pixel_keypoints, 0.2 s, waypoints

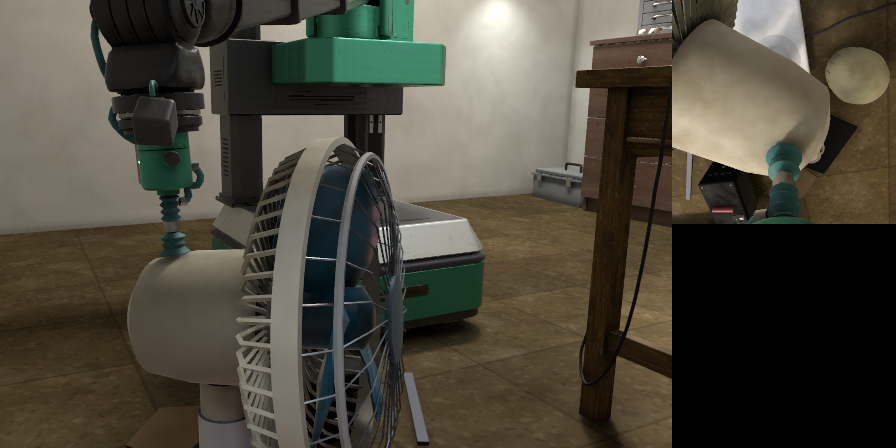R -132 23 507, 6 98 17, -89 13 -44, 0. Camera 500, 1 -98 -19

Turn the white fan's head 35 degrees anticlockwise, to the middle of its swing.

R323321500351540501327546500
